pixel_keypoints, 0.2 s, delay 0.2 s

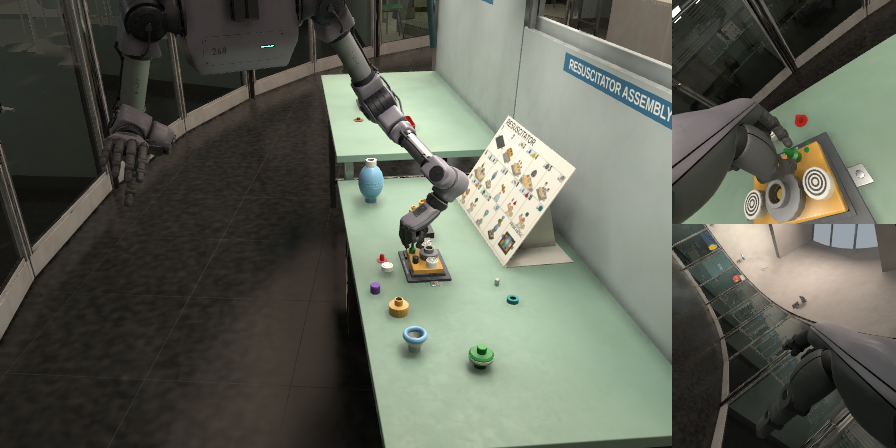R -386 -66 1131, 1 93 -38, 38 -35 -85, 96, tips 15 -12 123, 26 105 124, 5 106 125, -16 106 122, -40 102 103. L 225 61 1755, 3 89 46, 98 -12 17, 6, tips 15 -31 125, 22 -62 125, 5 -43 74, -11 -41 65, -27 -38 59. Base. Camera 916, -2 -89 -45

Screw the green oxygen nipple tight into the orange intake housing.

R303364500293464500298427500 L577473501577527503575531498t500500500i501500499m500500501r500501501l500500500
